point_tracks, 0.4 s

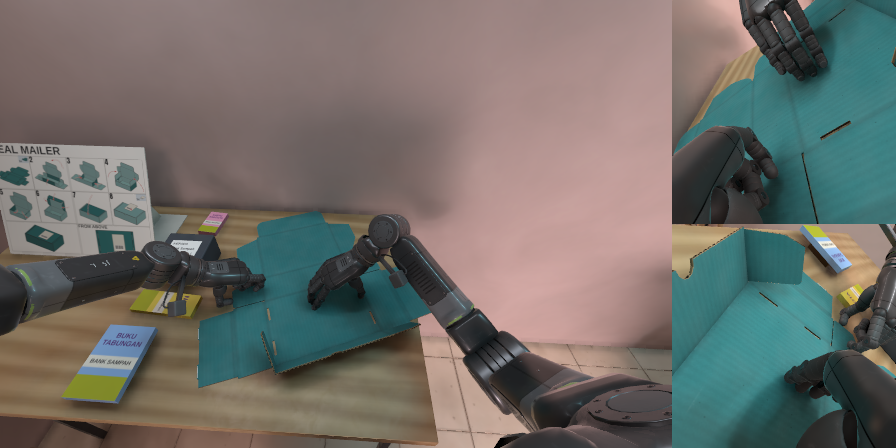R 5 181 683, -4 73 68, -97 14 -21, 96, tips 15 -10 123, 21 106 124, 4 106 126, -13 107 122, -28 104 102. L -224 180 702, 12 69 72, -89 39 -23, 33, tips 16 -13 108, 16 -79 107, 6 -44 75, -10 -40 66, -21 -39 60. Base. Camera 612, 1 -73 -68
0: (339.6, 267.1, 0.601)
1: (360.1, 293.5, 0.695)
2: (313.4, 303.2, 0.671)
3: (0.015, -0.010, 0.123)
4: (0.021, 0.106, 0.124)
5: (0.004, 0.106, 0.126)
6: (-0.013, 0.107, 0.122)
7: (-0.028, 0.104, 0.102)
10: (224.8, 268.1, 0.616)
11: (233.6, 300.8, 0.696)
12: (254.4, 291.1, 0.708)
13: (0.016, -0.013, 0.108)
14: (0.016, -0.079, 0.107)
15: (0.006, -0.044, 0.075)
16: (-0.010, -0.040, 0.066)
17: (-0.021, -0.039, 0.060)
base: (0.000, 0.000, 0.000)

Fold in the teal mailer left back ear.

0: (337.7, 270.6, 0.608)
1: (360.0, 296.2, 0.700)
2: (313.8, 306.6, 0.679)
3: (0.014, -0.008, 0.123)
5: (0.003, 0.104, 0.127)
10: (216.7, 263.3, 0.593)
11: (239.4, 291.8, 0.682)
12: (253.1, 282.4, 0.687)
13: (0.016, -0.017, 0.106)
14: (0.015, -0.078, 0.107)
16: (-0.010, -0.040, 0.067)
